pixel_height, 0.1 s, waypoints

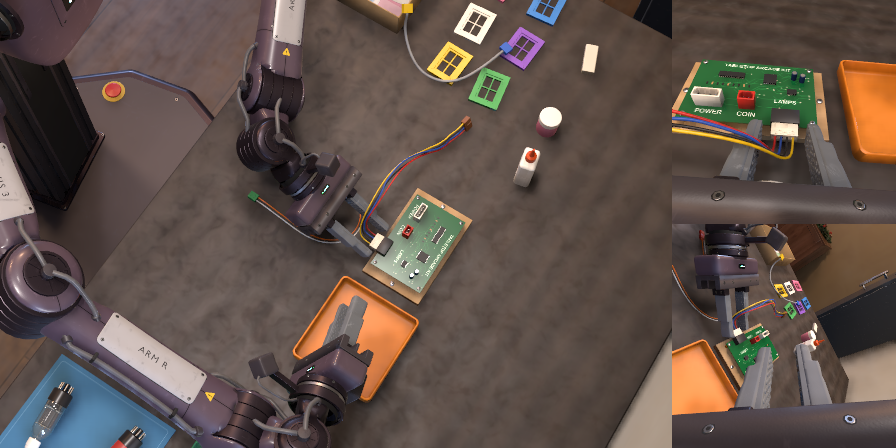R 30 1376 408, 29 31 90, 54 -83 11, 20. L 63 1531 568, 72 51 -47, -55 0 -84, 37. Camera 1561, 1 93 36, 100 -1 0

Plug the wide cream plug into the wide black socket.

R350310185500500500500 L361230031501500501500
